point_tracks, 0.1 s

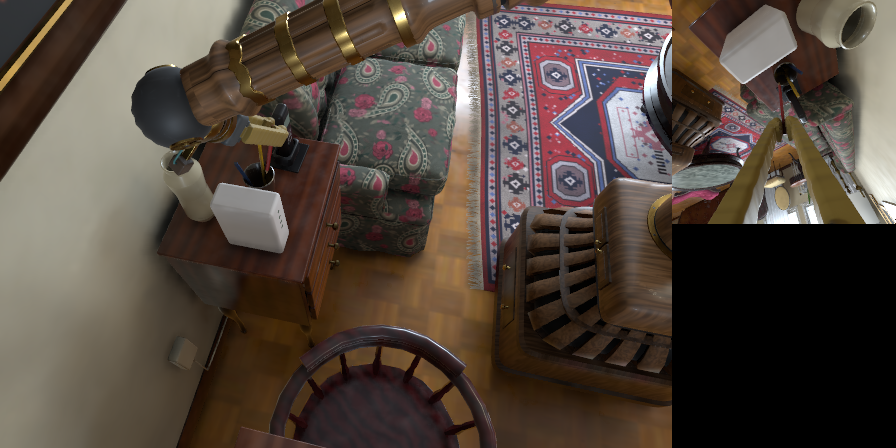R -124 -175 845, 22 -11 97, -82 -56 12, 6. Camera 1647, -2 -48 -88
0: (243.0, 124.3, 0.729)
1: (275.1, 134.3, 0.844)
2: (264.1, 127.0, 0.847)

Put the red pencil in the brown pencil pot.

0: (239.2, 127.1, 0.733)
1: (271.0, 134.1, 0.847)
2: (262.5, 128.6, 0.849)
